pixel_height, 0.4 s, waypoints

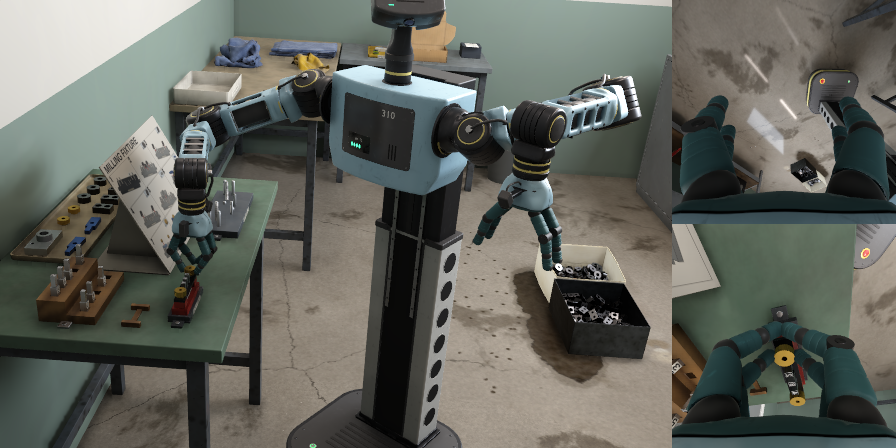R -281 794 1487, 0 100 0, 97 0 -26, 0, tips 19 -8 127, 19 4 126, -19 18 131, -19 -17 131. L 343 549 1148, 0 100 0, -76 0 64, 112, tips 19 66 131, 19 -66 131, -19 -66 131, -19 66 131. Base. Camera 867, 2 41 91, 100 -5 0

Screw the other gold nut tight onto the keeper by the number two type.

R194263073500528500528t500486504i500518505m500505500r500494500 L516246318
